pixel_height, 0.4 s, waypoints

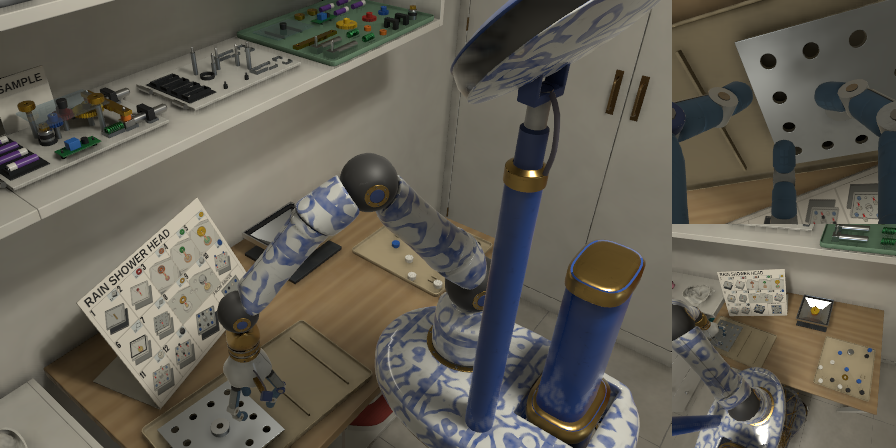R -185 1010 789, 0 100 1, -100 0 0, 49, tips 0 -33 147, 28 16 147, -28 16 147. Base. Camera 1118, -1 59 81, 100 2 0

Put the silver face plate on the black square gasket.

R249417106499501500501t500500501i501500500m500500499 B500500500
